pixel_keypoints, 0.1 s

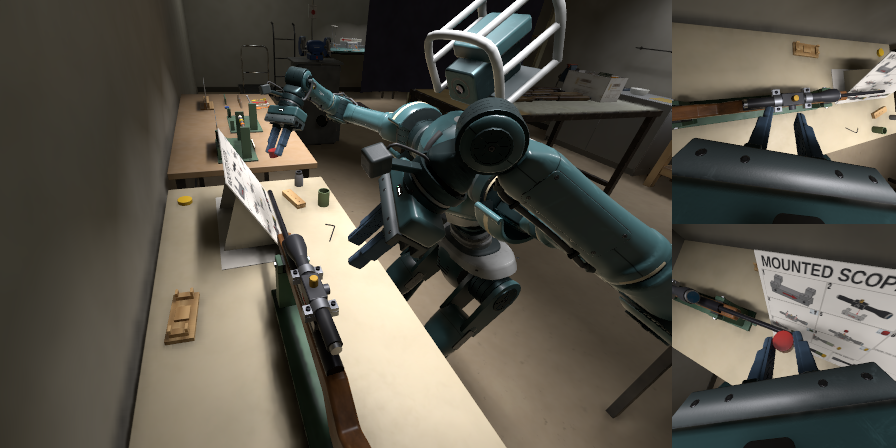R -170 -204 904, -32 95 -3, -79 -25 55, 26. L 31 32 443, -57 57 60, 2 -72 70, 30. Base. Camera 629, 7 -83 -55

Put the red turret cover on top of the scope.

R455330448444394454438393439 L586452500 B500500500
